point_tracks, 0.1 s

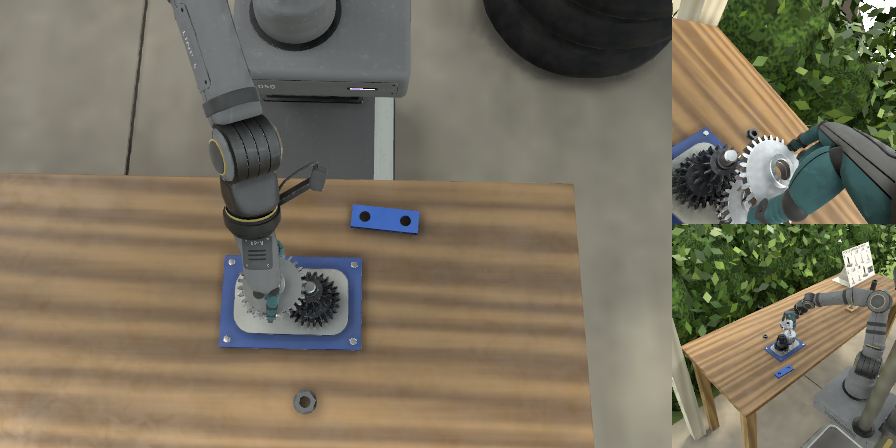R -82 75 891, 1 29 96, 0 96 -29, 50, tips 13 -2 104, 12 85 105, 5 38 53. Base. Camera 1035, 0 -28 -96
0: (260.7, 258.8, 0.776)
1: (271.8, 254.4, 0.901)
2: (270.3, 308.2, 0.881)
3: (0.013, -0.002, 0.104)
4: (0.012, 0.085, 0.105)
5: (0.005, 0.038, 0.053)
base: (0.000, 0.000, 0.000)

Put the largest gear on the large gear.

0: (247.9, 254.8, 0.779)
1: (260.0, 256.7, 0.902)
2: (257.8, 298.9, 0.886)
3: (0.014, 0.031, 0.102)
4: (0.014, 0.053, 0.107)
